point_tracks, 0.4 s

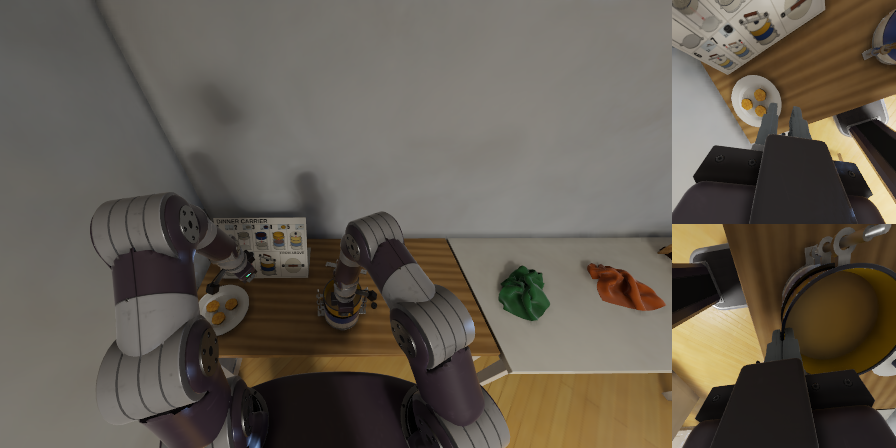R 29 317 811, 0 73 69, -7 -68 73, 5. L -296 169 748, -8 48 87, 77 58 -25, 20. Base. Camera 954, 0 -72 -70
0: (344.0, 293.5, 0.729)
1: (343.4, 313.9, 0.802)
2: (342.8, 307.2, 0.821)
10: (235.1, 261.8, 0.643)
11: (250.4, 277.5, 0.743)
12: (242.3, 269.9, 0.753)
base: (0.000, 0.000, 0.000)

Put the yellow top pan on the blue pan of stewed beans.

0: (344.0, 295.0, 0.736)
1: (343.3, 314.1, 0.812)
2: (342.8, 308.8, 0.826)
10: (235.1, 261.9, 0.643)
11: (250.3, 277.6, 0.743)
12: (242.3, 269.9, 0.753)
